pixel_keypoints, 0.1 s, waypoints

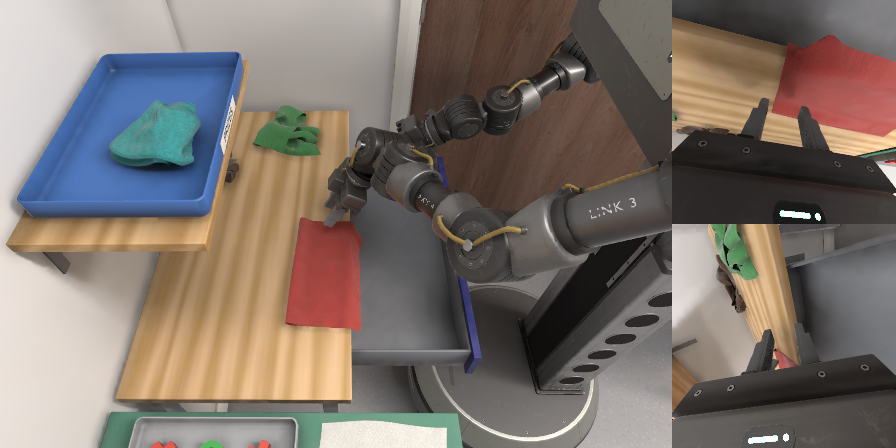R 108 -158 1056, -81 35 47, 59 51 63, 30. L -12 -25 967, -45 55 70, -2 78 -62, 42. Base. Camera 1557, -2 -61 -79

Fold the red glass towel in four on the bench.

R589367500 L520441517493506516495474515 B501500500
